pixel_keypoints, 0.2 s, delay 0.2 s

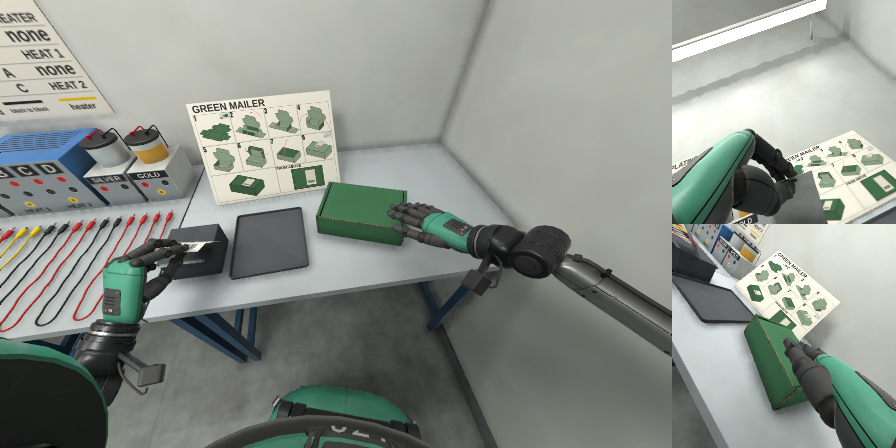R 185 54 514, -17 46 87, -57 -77 30, 30, tips 55 104 74, 27 144 97, 4 153 102, -17 145 97, -40 123 85. L -304 52 435, 22 -46 86, 8 89 45, 0, tips 15 -40 123, 24 -50 125, 6 -52 125, -9 -40 58, -21 -39 53. Base. Head 8 42. Camera 509, -2 -67 -75

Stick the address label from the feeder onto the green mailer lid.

R613481544590531535577511530t501501500i500500500m500500500r500500500l501499501 L354533643403496603401484604t502490496i498507497m500506497r499498498l500499499 B500500500
